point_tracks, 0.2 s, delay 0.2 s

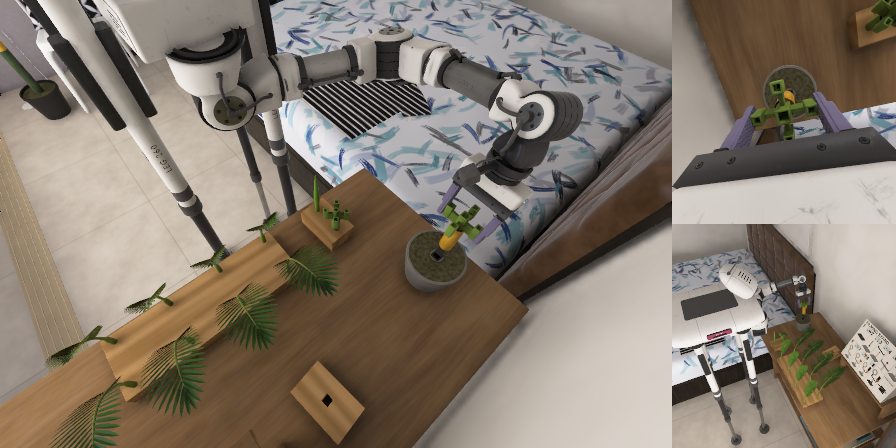R 240 -4 588, -23 65 73, -63 -67 40, 77. Base. Camera 754, 2 -52 -85
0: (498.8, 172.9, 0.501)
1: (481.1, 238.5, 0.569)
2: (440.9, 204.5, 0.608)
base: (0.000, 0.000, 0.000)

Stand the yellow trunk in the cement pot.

0: (499.4, 172.3, 0.505)
1: (479.3, 235.6, 0.575)
2: (443.8, 205.2, 0.611)
